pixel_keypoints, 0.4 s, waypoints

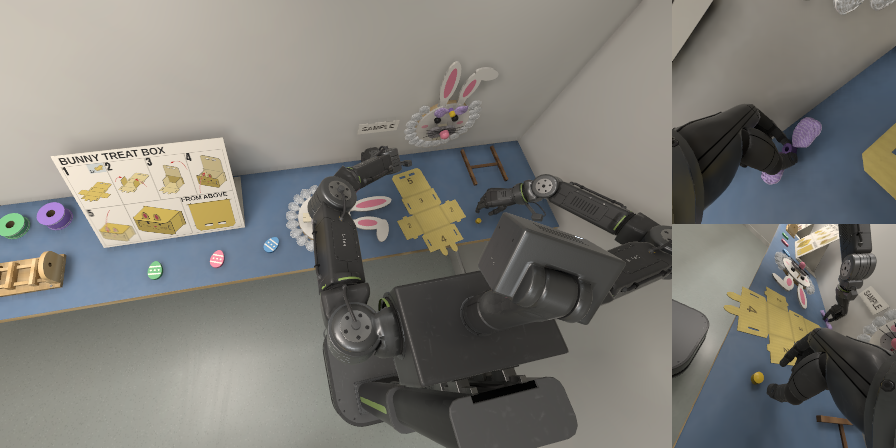R 486 -39 1110, -7 40 91, -98 -18 0, 17, tips 13 18 105, 13 60 105, 6 36 63, -8 34 55, -18 33 50. L 129 -203 1200, -7 40 91, 27 89 -37, 3, tips 13 -28 104, 13 -51 105, 5 -37 54, -8 -33 49, -18 -33 45. Base. Camera 1019, 7 -40 -91

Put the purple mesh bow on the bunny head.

R666454500654482500640479500t500500500i500500500m500500500r500500500l500499500 L542373477537408480536404477t501488496i502512496m500499499r500500499l500499499 B500500500
